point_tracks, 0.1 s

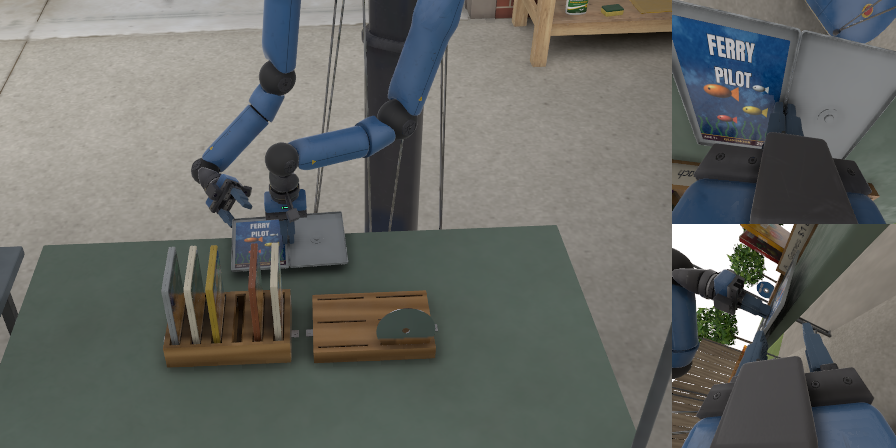R -243 -23 2112, 50 53 -68, -52 82 26, 52. L -113 30 1990, 3 77 63, 100 -7 4, 5. Base. Camera 1303, -2 -78 -63
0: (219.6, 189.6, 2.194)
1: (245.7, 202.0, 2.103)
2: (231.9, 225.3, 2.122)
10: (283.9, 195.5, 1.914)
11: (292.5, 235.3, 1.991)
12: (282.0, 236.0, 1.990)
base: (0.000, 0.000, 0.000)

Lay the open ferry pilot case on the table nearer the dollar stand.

0: (219.6, 189.5, 2.194)
1: (245.8, 202.0, 2.103)
2: (232.0, 225.3, 2.122)
10: (283.3, 201.7, 1.928)
11: (295.3, 241.2, 2.003)
12: (277.7, 242.0, 2.003)
